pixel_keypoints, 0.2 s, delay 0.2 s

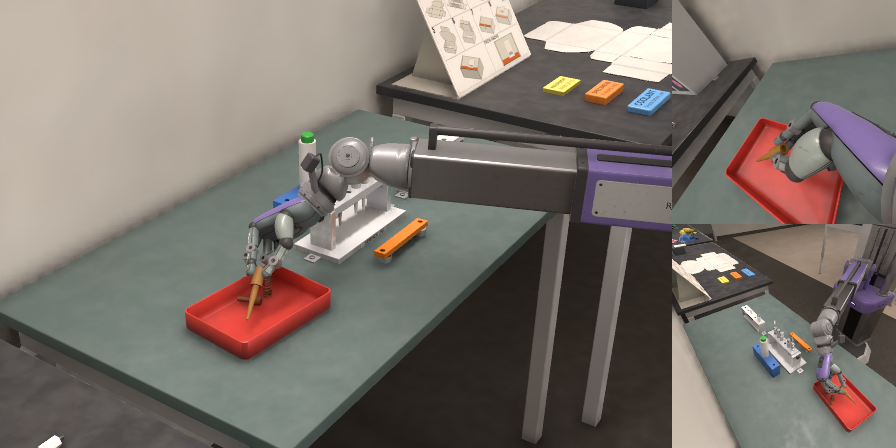R -119 73 1465, -20 88 -42, -86 5 51, 10, tips 15 35 121, 23 59 122, 6 61 122, -8 29 64, -17 31 57. Base. Camera 824, 0 -89 -47

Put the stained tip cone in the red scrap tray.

R443487507430585509420586506t503517493i499495498m500492496r500500499l501500501 B500500500
